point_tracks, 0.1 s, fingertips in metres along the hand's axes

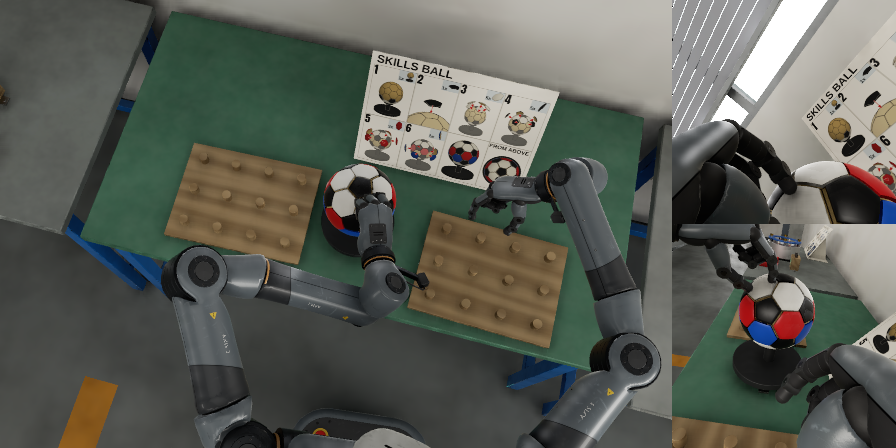R 331 -8 1421, -22 63 74, -85 -49 17, 41, tips 16 7 123, 27 85 125, 6 44 75, -13 40 67. L 70 -28 1389, -21 -28 94, -5 96 27, 16, tips 17 -24 123, 25 -69 124, 6 -44 75, -13 -41 67. Base. Camera 2334, 0 -33 -95
0: (514.1, 181.1, 1.332)
1: (503.3, 226.5, 1.416)
2: (477.8, 212.5, 1.426)
3 thumb: (0.016, 0.007, 0.123)
4 index: (0.027, 0.085, 0.125)
5 middle: (0.006, 0.044, 0.075)
6 ring: (-0.013, 0.040, 0.067)
10: (385.3, 225.6, 1.277)
11: (368.3, 217.7, 1.394)
12: (369.4, 200.9, 1.384)
13 thumb: (0.017, -0.024, 0.123)
14 index: (0.025, -0.069, 0.124)
15 middle: (0.006, -0.044, 0.075)
16 ring: (-0.013, -0.041, 0.067)
base: (0.000, 0.000, 0.000)

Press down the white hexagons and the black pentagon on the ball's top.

0: (513.7, 180.1, 1.334)
1: (502.9, 225.6, 1.418)
2: (477.6, 211.7, 1.428)
4 index: (0.027, 0.086, 0.125)
10: (384.3, 224.7, 1.282)
11: (367.3, 217.0, 1.399)
12: (368.3, 200.2, 1.389)
13 thumb: (0.018, -0.023, 0.124)
14 index: (0.026, -0.068, 0.124)
15 middle: (0.006, -0.044, 0.074)
16 ring: (-0.013, -0.041, 0.066)
base: (0.000, 0.000, -0.001)
